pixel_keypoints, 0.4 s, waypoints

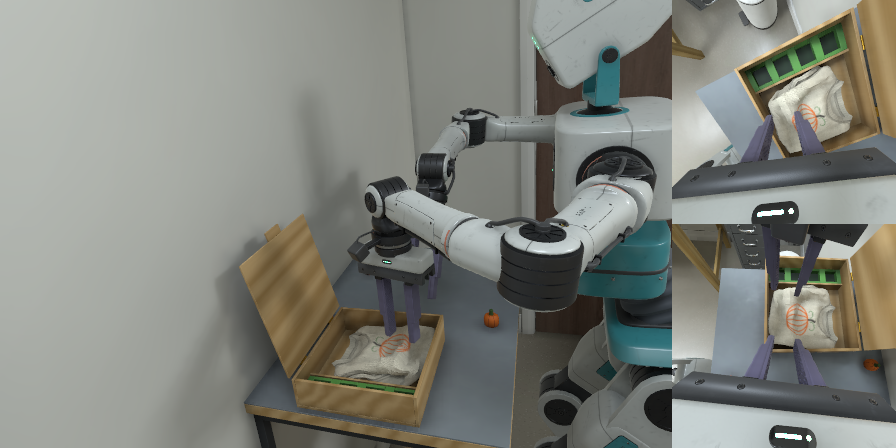R 173 138 991, -12 99 -9, -86 -6 51, 36. L 122 196 889, 14 93 34, -79 -11 61, 39. Base. Camera 609, -14 -93 -34

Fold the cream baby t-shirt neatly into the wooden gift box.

R581550485593640483565637478 L563596508555678500583683516 B500500500
